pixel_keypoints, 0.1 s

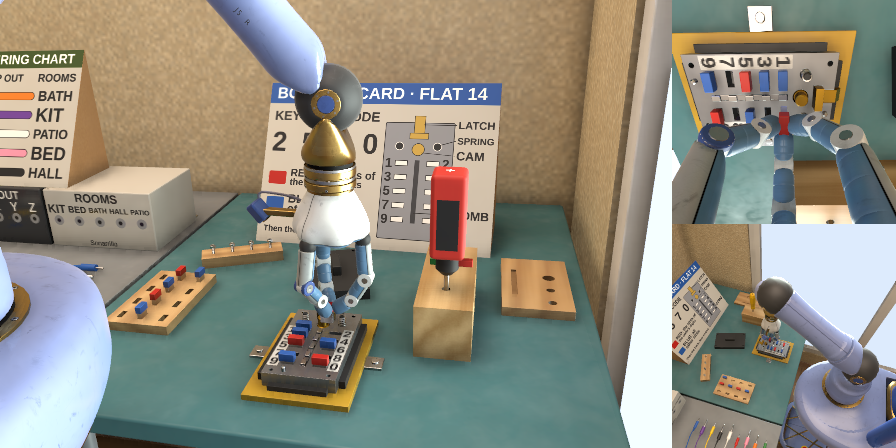R -5 97 771, 1 93 37, 70 -27 66, 4, tips 0 -11 146, 10 6 146, -7 4 144. Base. Camera 1197, -4 -93 -36

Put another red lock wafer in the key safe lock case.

R495490502490630504501621500t500509495i491490493m503498498 B500500500
